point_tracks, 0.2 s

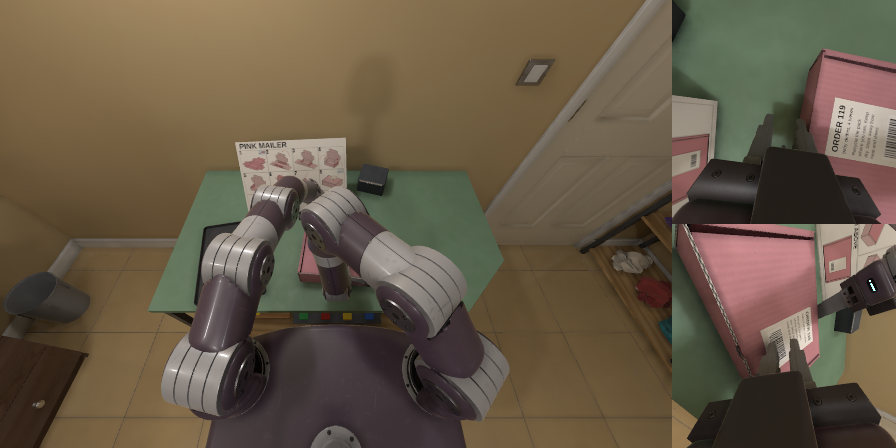R 16 123 849, 6 -16 99, 5 -99 -16, 18. L 18 5 969, 47 49 73, -5 84 -54, 30. Base. Head 0 54. Camera 1608, 0 -58 -81
0: (338.1, 272.1, 0.731)
1: (339.5, 265.1, 0.852)
2: (340.0, 254.1, 0.846)
10: (323.9, 207.5, 0.881)
11: (339.4, 230.1, 0.955)
12: (339.9, 218.9, 0.982)
base: (0.000, 0.000, 0.000)
head: (0.000, 0.950)

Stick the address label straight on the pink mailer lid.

0: (338.0, 272.8, 0.734)
1: (339.4, 265.8, 0.856)
2: (339.9, 254.8, 0.850)
